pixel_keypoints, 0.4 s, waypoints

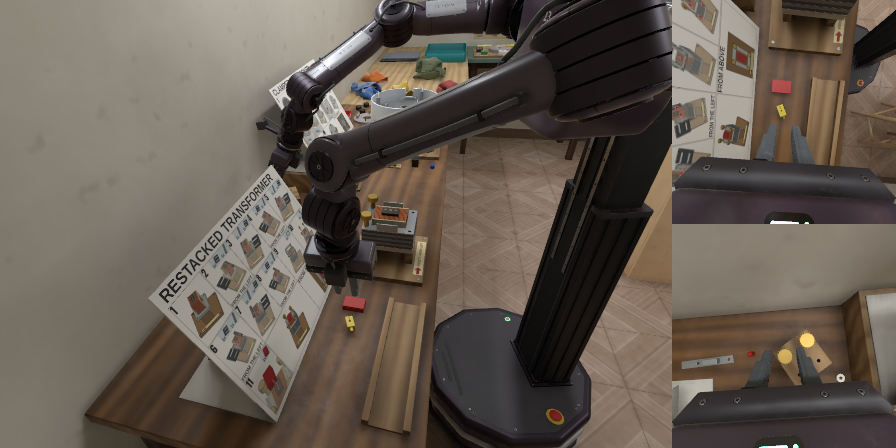R -173 -124 1089, -35 70 62, 26 -56 78, 34. L 20 116 686, 13 64 75, 96 10 -25, 20. Base. Camera 629, -6 -82 -57

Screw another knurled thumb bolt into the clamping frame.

R453399518438456517445442516 L502535500520595500499591500 B500500500
